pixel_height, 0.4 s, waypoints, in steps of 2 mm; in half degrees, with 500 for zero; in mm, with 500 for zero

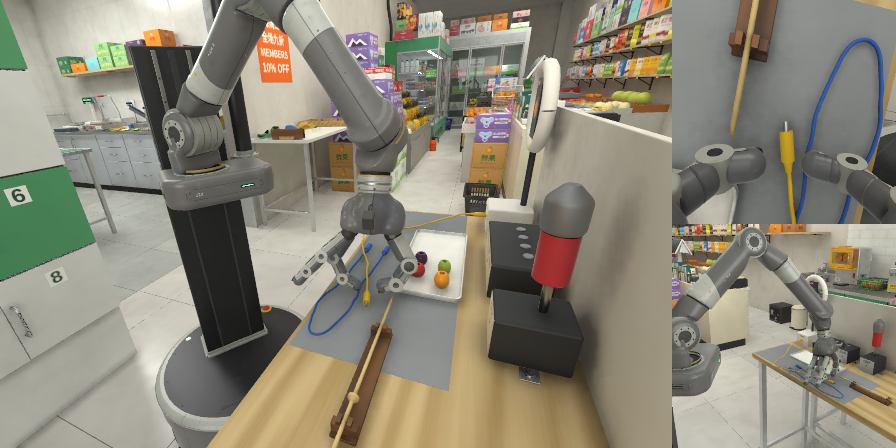R 41 333 483, -9 97 -24, -97 -3 24, 26, tips 0 -26 159, 30 125 157, 0 24 163, -30 125 157. Camera 1159, -2 39 92, 100 6 0

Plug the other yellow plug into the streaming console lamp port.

R368286414500500500494t500503499i500500500m500498498r500500501
